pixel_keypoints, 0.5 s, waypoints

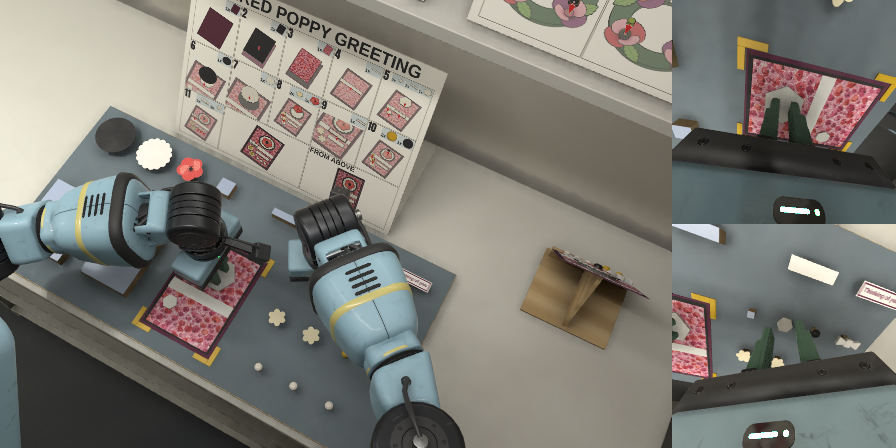R -10 91 1121, 0 42 91, 100 -3 1, 30. L -187 76 1155, 0 42 91, -48 80 -37, 14. Base. Camera 1107, 0 -42 -91

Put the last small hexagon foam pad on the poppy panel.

R492547514477592512508590512 L356493490363557490376527492 B500500500
